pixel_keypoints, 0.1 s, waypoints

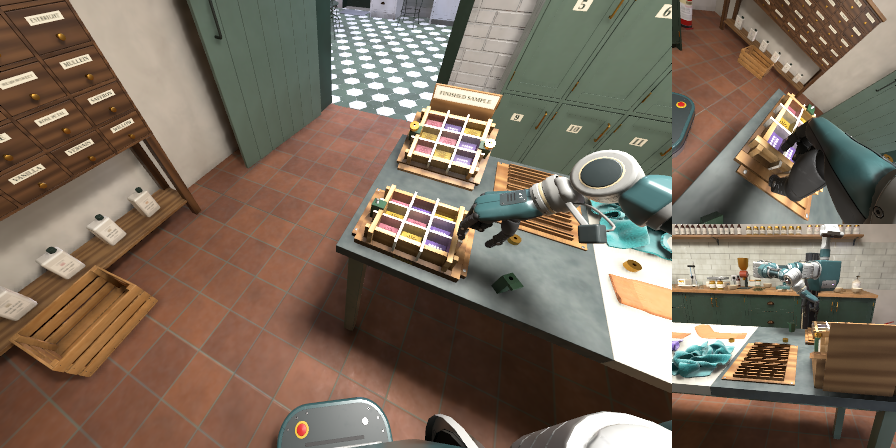R 308 33 542, 1 62 78, -93 -29 24, 25, tips 15 19 124, 15 75 126, 7 43 74, -10 40 66, -21 39 59. Base. Camera 555, 0 -63 -78

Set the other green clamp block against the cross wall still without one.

R690484481669540489645538474t500500500i500500500m500500499r500500500l501499500 B500499500
